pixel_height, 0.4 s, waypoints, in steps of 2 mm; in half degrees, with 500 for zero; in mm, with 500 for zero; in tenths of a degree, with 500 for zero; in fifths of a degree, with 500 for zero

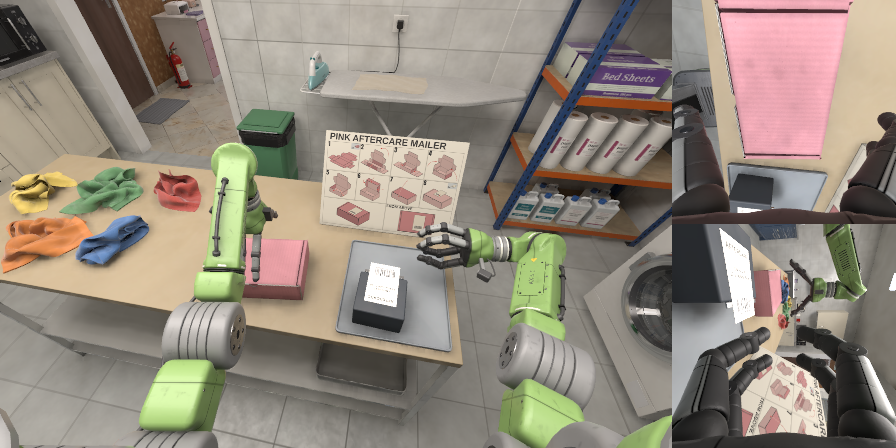R 209 538 437, -98 14 17, -13 -99 2, 29, tips 18 -22 146, 18 22 147, -18 22 147, -18 -22 146. L -198 570 463, -1 100 0, 7 0 100, 126, tips 18 100 127, 18 -98 133, -18 -102 129, -18 102 129. Base. Head 0 46. Camera 1517, 0 72 69, 100 1 0

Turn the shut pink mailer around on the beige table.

R421245490500500500501t500500500i500500500m500501500r500500500 L258246474500500500500t500501499i500496495m500499499r500500499 B500500500
